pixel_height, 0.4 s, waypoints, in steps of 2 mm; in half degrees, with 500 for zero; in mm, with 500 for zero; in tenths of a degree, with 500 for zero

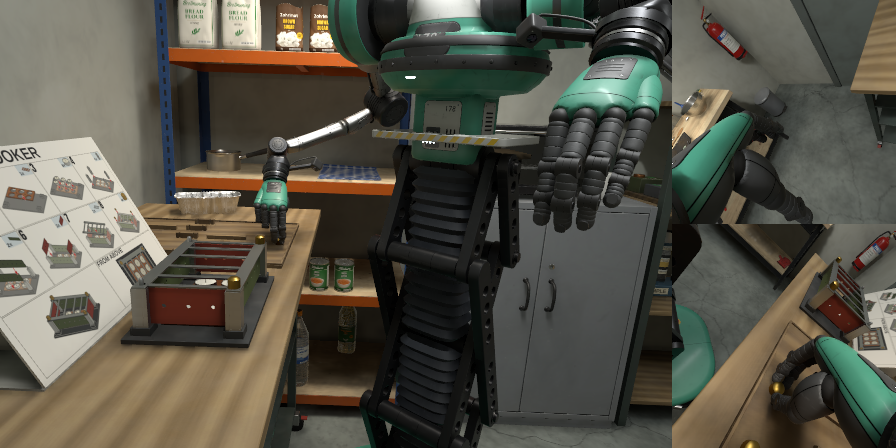R -129 303 1070, -1 100 0, 3 0 -100, 10, tips 14 33 124, 24 58 126, 7 57 125, -10 40 59, -21 40 53. L 219 77 419, 1 100 0, 66 0 75, 96, tips 15 12 123, 21 -106 124, 4 -106 125, -13 -107 122, -28 -104 102. Base. Camera 1191, 1 24 97, 100 -3 0

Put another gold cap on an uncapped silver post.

R271213476500500500490t502515495i498491496m499495497r500501498l500501499 L569203557500500500500 B500500500
